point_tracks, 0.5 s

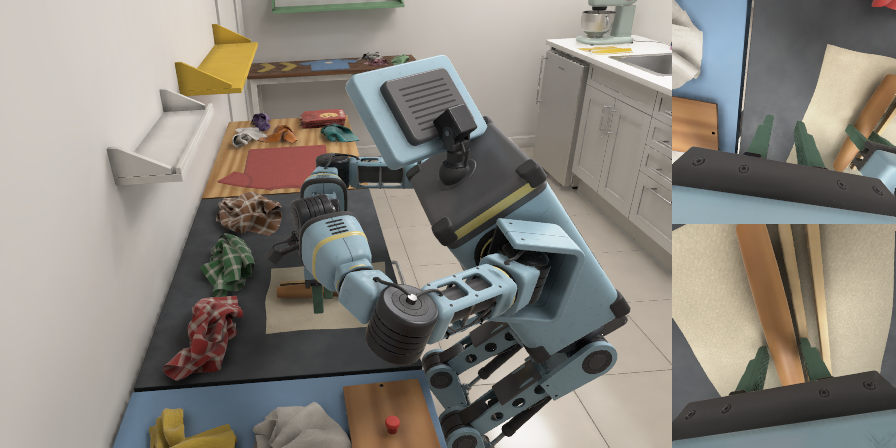R -20 160 1367, 3 88 48, -3 -48 88, 44. L -38 165 1156, 4 88 47, -7 -46 88, 30. Base. Camera 1600, -4 -88 -46
0: (325.3, 245.7, 1.309)
1: (327.4, 294.2, 1.339)
2: (327.0, 279.4, 1.395)
10: (313.9, 252.3, 1.100)
11: (316.7, 294.2, 1.178)
12: (317.6, 308.1, 1.134)
base: (0.000, 0.000, 0.000)

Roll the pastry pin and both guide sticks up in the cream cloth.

0: (325.0, 236.0, 1.297)
1: (327.0, 285.6, 1.326)
2: (326.6, 270.2, 1.384)
10: (328.2, 249.1, 1.113)
11: (330.1, 290.6, 1.191)
12: (331.5, 304.2, 1.147)
